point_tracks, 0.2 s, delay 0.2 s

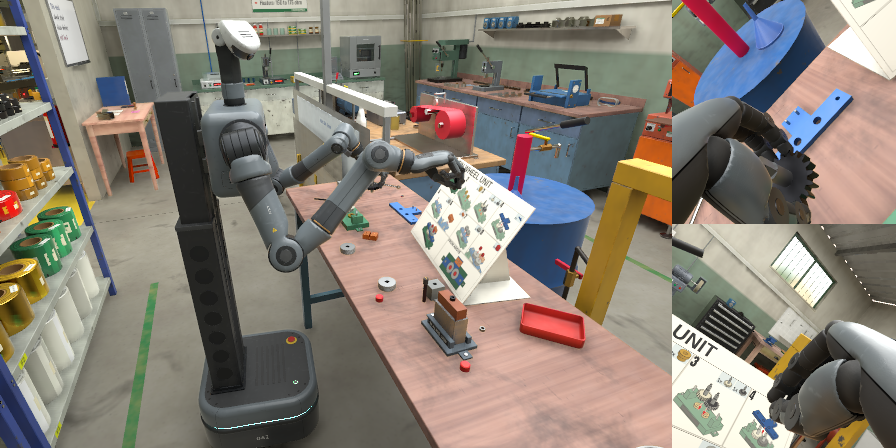R 311 -106 1026, 66 69 31, 75 -58 -32, 0, tips 16 41 123, 24 52 125, 6 50 124, -13 41 61. L 139 -153 1517, 3 89 45, -100 6 -6, 47, tips 16 -16 124, 26 -79 125, 6 -79 125, -14 -43 56. Base. Camera 1485, -3 -90 -44
0: (426.9, 148.4, 0.989)
1: (450.6, 184.8, 1.029)
2: (457.0, 180.2, 1.023)
3: (0.016, 0.041, 0.123)
4: (0.024, 0.052, 0.125)
5: (0.006, 0.050, 0.124)
6: (-0.013, 0.041, 0.061)
10: (371.2, 153.3, 1.462)
11: (362.3, 183.9, 1.515)
12: (379.3, 182.9, 1.519)
13: (0.016, -0.016, 0.124)
14: (0.026, -0.079, 0.125)
15: (0.006, -0.079, 0.125)
16: (-0.014, -0.043, 0.056)
base: (0.000, 0.000, 0.000)

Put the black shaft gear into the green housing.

0: (426.7, 148.1, 0.989)
1: (450.4, 184.6, 1.029)
2: (456.8, 179.9, 1.023)
3: (0.017, 0.044, 0.122)
4: (0.024, 0.050, 0.124)
5: (0.006, 0.049, 0.124)
6: (-0.013, 0.042, 0.061)
10: (356.9, 166.5, 1.424)
11: (350.3, 197.5, 1.475)
12: (363.9, 196.4, 1.480)
13: (0.019, -0.040, 0.119)
14: (0.025, -0.066, 0.123)
15: (0.006, -0.066, 0.122)
16: (-0.013, -0.043, 0.056)
